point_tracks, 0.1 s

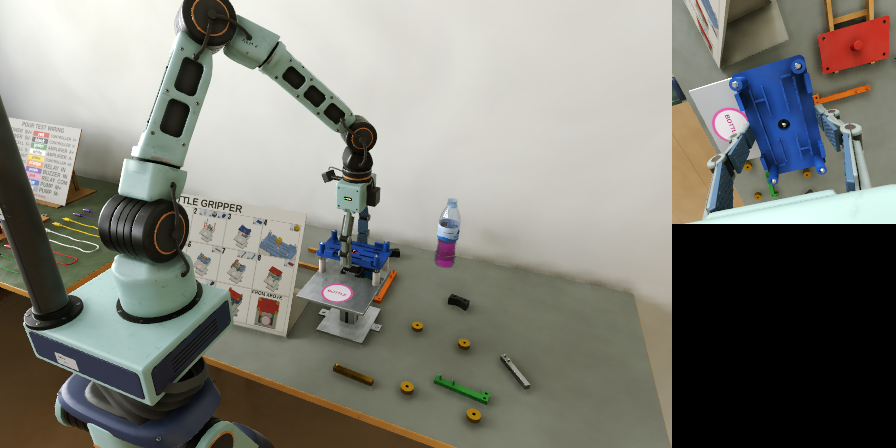R 44 61 1065, -1 89 46, 42 -42 81, 89. Base. Camera 743, 0 -89 -46
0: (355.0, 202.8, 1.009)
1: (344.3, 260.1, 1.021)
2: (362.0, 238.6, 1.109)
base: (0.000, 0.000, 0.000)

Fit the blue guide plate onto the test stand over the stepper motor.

0: (355.4, 205.4, 1.012)
1: (345.4, 261.3, 1.028)
2: (361.6, 241.8, 1.107)
